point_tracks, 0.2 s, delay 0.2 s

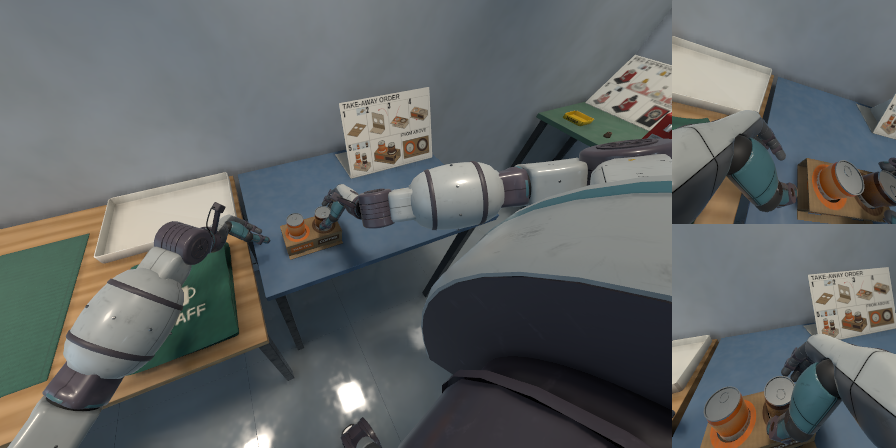R -32 -33 818, -57 47 68, 11 -77 63, 72, tips 22 12 153, 30 104 155, 6 104 154. L -236 34 784, 69 25 68, 57 38 -73, 25, tips 21 -26 153, 22 -90 155, 9 -54 93. Base. Head -38 50. Camera 719, 0 -64 -77
0: (347.3, 192.6, 0.737)
1: (322.9, 223.9, 0.789)
2: (326.9, 202.6, 0.847)
3: (0.022, 0.012, 0.153)
4: (0.030, 0.104, 0.155)
5: (0.006, 0.104, 0.154)
10: (220.4, 224.2, 0.703)
11: (261.7, 236.9, 0.767)
12: (256.5, 230.9, 0.800)
13: (0.021, -0.026, 0.153)
14: (0.022, -0.090, 0.155)
15: (0.009, -0.054, 0.093)
base: (0.000, 0.000, 0.000)
head: (-0.668, 0.872)

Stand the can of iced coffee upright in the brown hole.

0: (357.9, 174.4, 0.681)
1: (330.9, 209.5, 0.733)
2: (334.5, 187.7, 0.791)
4: (0.029, 0.104, 0.155)
10: (220.4, 224.3, 0.702)
11: (261.7, 236.9, 0.767)
12: (256.5, 230.9, 0.800)
14: (0.022, -0.090, 0.154)
